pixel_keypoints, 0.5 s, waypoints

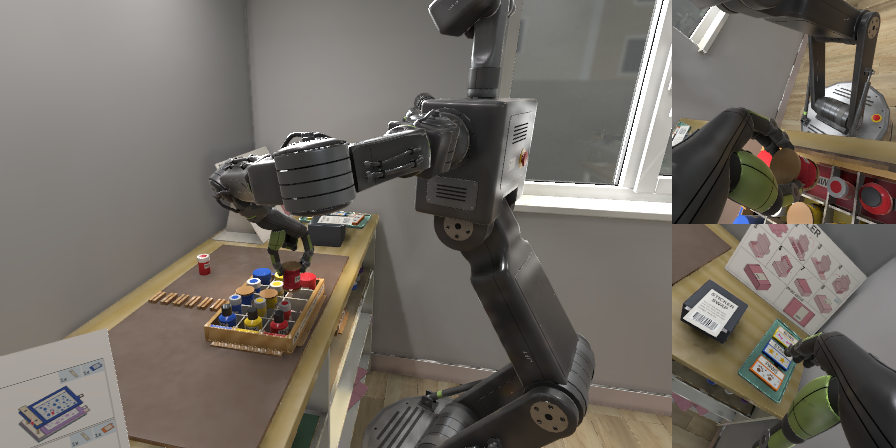R 193 -214 1376, 1 94 33, -97 -7 22, 96, tips 15 -12 123, 21 106 124, 4 106 125, -13 107 122, -28 104 102. L -95 92 832, 0 95 32, -88 16 -45, 30, tips 15 -24 124, 24 -69 125, 6 -69 125, -10 -43 56, -22 -42 51. Base. Camera 1301, 0 -94 -33

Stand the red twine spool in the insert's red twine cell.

R555355500570408500537407500 L454508524448588528464583519t501488497i499506499m501506498r500500500l501501501 B500500500
